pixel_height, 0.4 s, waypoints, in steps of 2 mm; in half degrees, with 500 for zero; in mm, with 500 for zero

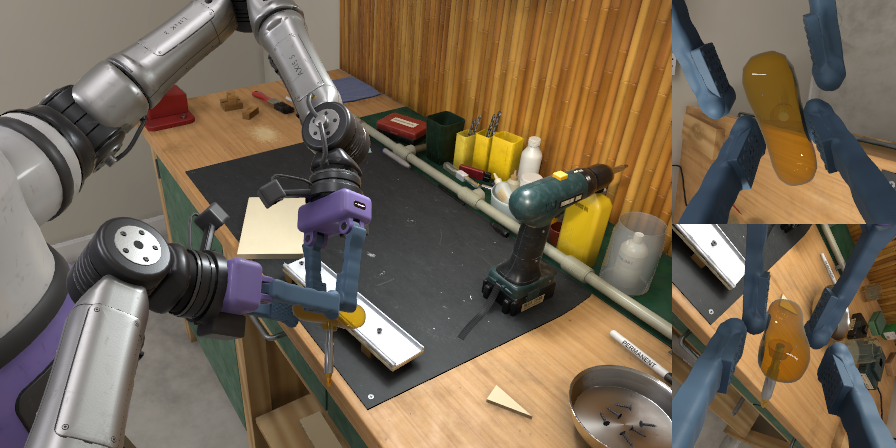R -34 432 486, 73 56 39, 68 -58 -45, 52. L -7 443 512, -3 59 -81, -67 58 45, 29. Camera 1513, 0 55 83, 100 0 0

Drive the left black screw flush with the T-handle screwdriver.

R275302552500501500500 L330299535500500500471
